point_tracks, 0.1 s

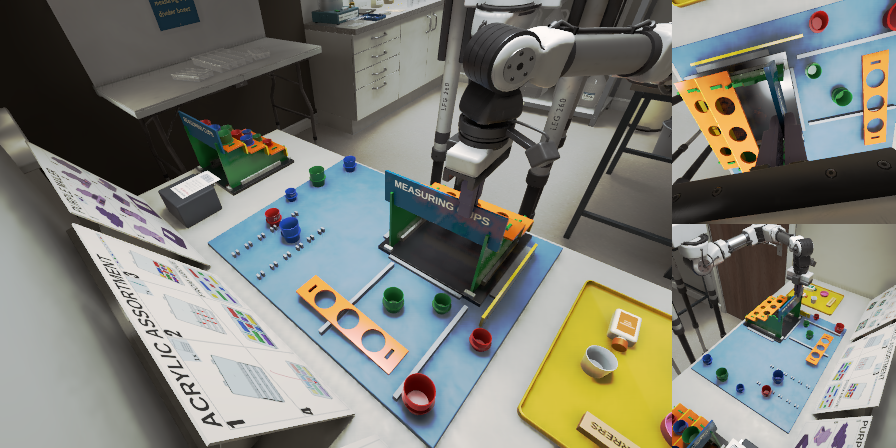R 213 -27 534, 9 75 66, -70 52 -49, 4. Base. Camera 554, -9 -75 -66
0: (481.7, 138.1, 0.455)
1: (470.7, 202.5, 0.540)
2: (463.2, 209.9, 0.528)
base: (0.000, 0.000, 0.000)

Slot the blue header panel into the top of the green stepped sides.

0: (480.8, 140.0, 0.458)
1: (472.1, 202.4, 0.545)
2: (461.3, 213.2, 0.527)
